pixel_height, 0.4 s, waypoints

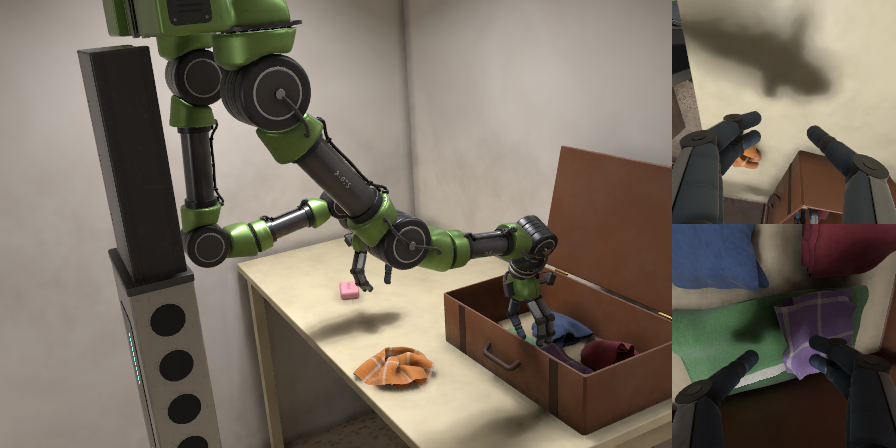R 371 740 1337, 12 96 -25, 40 -28 -87, 55, tips 0 -37 145, 12 35 147, -12 35 147. L 43 692 1602, 12 97 -23, 80 4 60, 50, tips 0 34 146, 12 -33 147, -12 -33 147. Base. Camera 815, -3 31 95, 100 9 0

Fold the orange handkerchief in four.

R535307153529500514501t500499500i500500500m500501500 L376281123500500500501t500500500i500500500m500499500 B500500500
